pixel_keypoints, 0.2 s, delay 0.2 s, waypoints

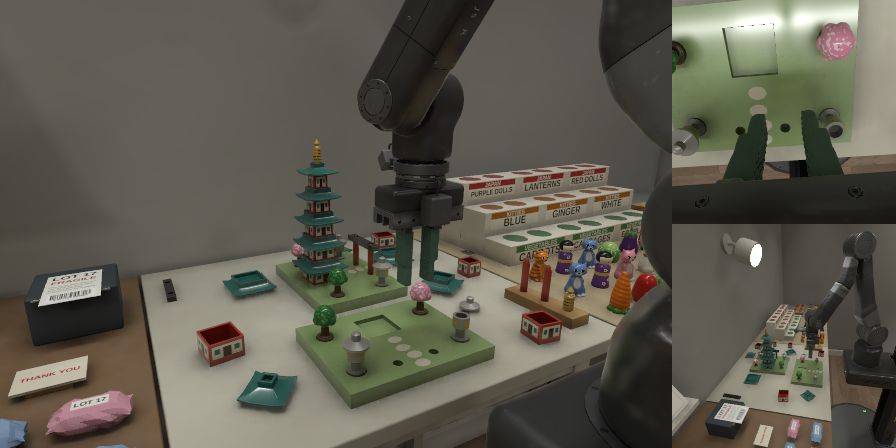R 108 66 588, 0 96 26, 89 -12 43, 27. Base. Camera 333, -2 -96 -26

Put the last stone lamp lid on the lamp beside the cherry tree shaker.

R617446616601567613625558609 B500501500
